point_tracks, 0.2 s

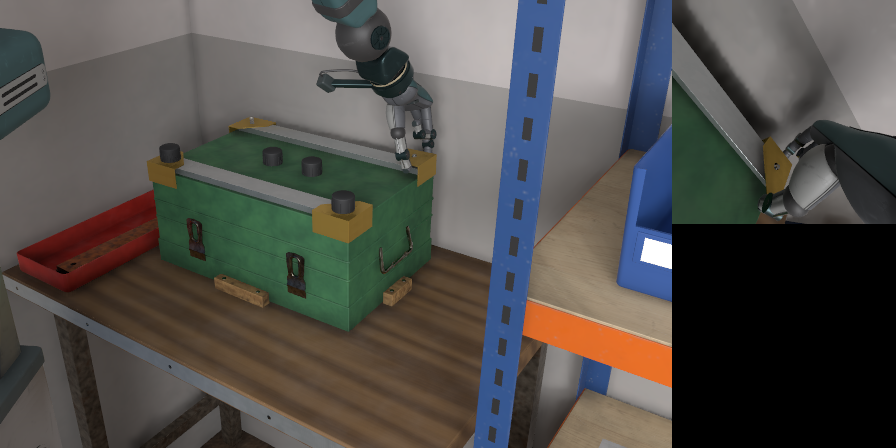R 128 -105 1164, 19 94 30, 56 -35 75, 38, tips 15 10 125, 16 82 126, 6 45 66. Base. Camera 634, -1 -89 -46
0: (404.5, 79.3, 1.128)
1: (407.8, 161.0, 1.142)
2: (425.7, 150.4, 1.185)
3: (0.015, 0.010, 0.125)
4: (0.016, 0.082, 0.126)
5: (0.006, 0.045, 0.066)
base: (0.000, 0.000, 0.000)

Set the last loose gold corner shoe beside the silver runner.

0: (404.4, 83.9, 1.131)
1: (410.1, 163.8, 1.151)
2: (423.3, 156.0, 1.183)
3: (0.015, 0.014, 0.125)
4: (0.016, 0.078, 0.126)
